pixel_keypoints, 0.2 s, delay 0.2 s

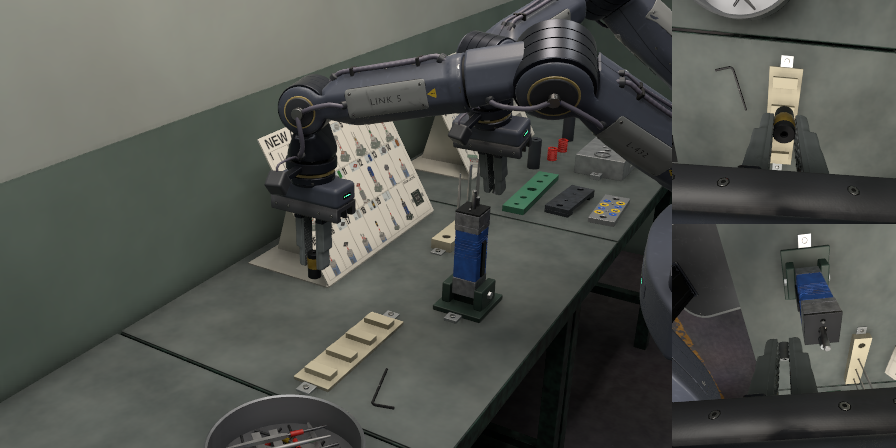R 254 -63 1298, 17 79 59, -82 -21 52, 9. L -30 48 1150, 2 91 41, -83 -21 51, 18. Base. Camera 721, -2 -91 -41

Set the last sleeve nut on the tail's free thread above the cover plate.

R646354492656436509643434503 L475431500469545499487552501 B500500500
